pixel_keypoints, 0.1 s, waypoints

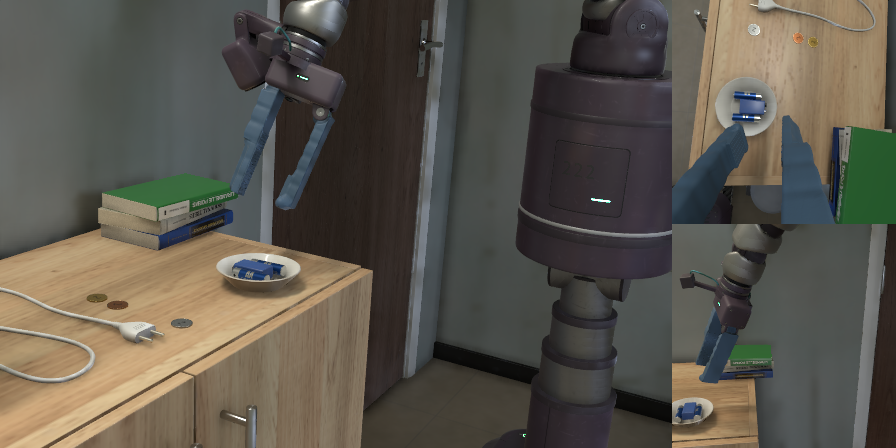R -122 -49 1148, -39 92 0, -91 -38 15, 50. Camera 1200, 5 -96 -28

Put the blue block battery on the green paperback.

R436357479419497468376467481
